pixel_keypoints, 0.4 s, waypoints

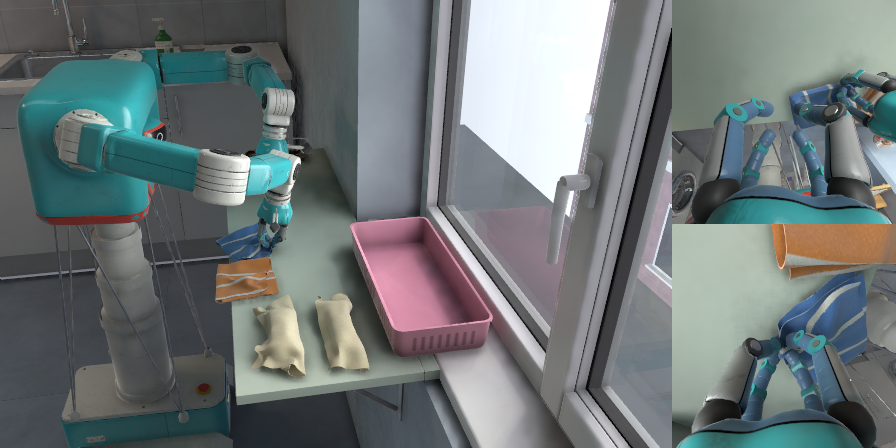R -161 43 1512, -18 81 56, -73 -50 47, 3, tips 0 -7 124, 11 0 124, 0 9 122, -11 0 124. L -174 -101 1591, -14 94 30, 82 28 -49, 34, tips 0 24 123, 24 0 123, 0 -24 123, -24 0 123. Base. Camera 768, -1 -88 -47

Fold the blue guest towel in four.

R438466499435527501432522500t500523484i468500475m500470477r532500475 L436373500440444500424437500t500501500i500500500m500499500r500500500 B500500500
